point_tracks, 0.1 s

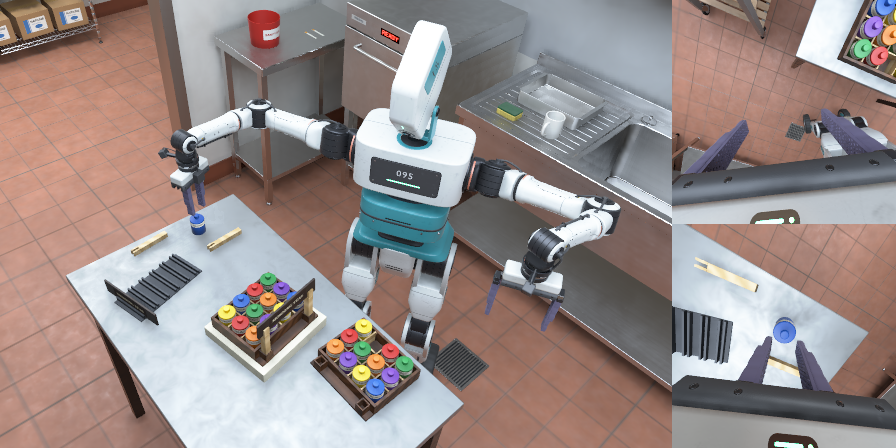R -458 -56 1904, -2 73 68, 48 -59 65, 42. L 452 233 1455, -4 72 69, -94 -26 22, 128. Base. Camera 1406, 4 -72 -69
0: (190.1, 177.2, 1.822)
1: (189.6, 211.3, 1.884)
2: (201.5, 200.5, 1.924)
10: (527.9, 284.6, 1.373)
11: (485.7, 307.0, 1.472)
12: (545.1, 324.5, 1.439)
base: (0.000, 0.000, 0.000)

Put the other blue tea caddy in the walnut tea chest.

0: (189.2, 180.6, 1.834)
1: (188.2, 214.1, 1.897)
2: (200.1, 203.4, 1.937)
10: (528.0, 284.7, 1.373)
11: (485.7, 307.0, 1.472)
12: (545.1, 324.5, 1.439)
